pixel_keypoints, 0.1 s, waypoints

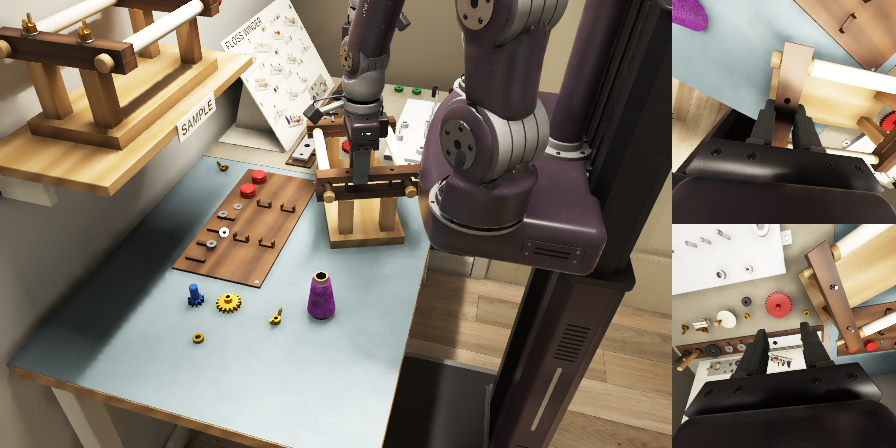R 61 -342 1227, 0 78 63, -26 60 -75, 45. L 42 -97 991, -2 78 63, -13 -63 77, 27. Base. Camera 700, 1 -78 -63

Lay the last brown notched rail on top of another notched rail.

R527199500 L525337502521419492523429513 B500500500
